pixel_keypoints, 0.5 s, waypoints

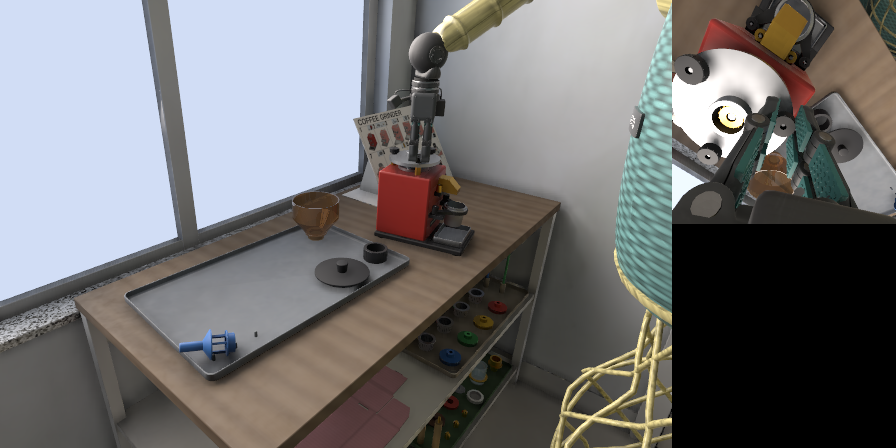R 206 -176 1107, -1 91 42, -20 41 -89, 20. Base. Camera 1327, 1 -91 -42

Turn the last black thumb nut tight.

R586319500587392489576394511
